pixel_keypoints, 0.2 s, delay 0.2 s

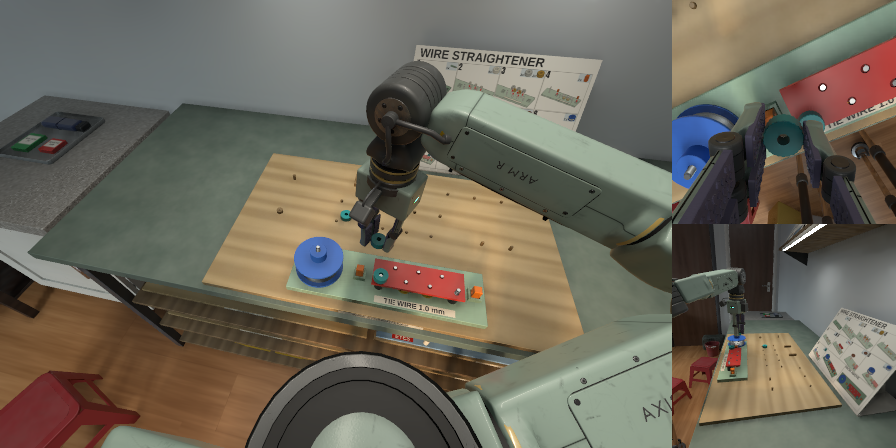R 76 23 518, -1 63 78, 79 48 -38, 26. Base. Camera 1317, 0 -63 -77

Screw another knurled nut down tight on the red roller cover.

R620483461586551454611555481 B500500500
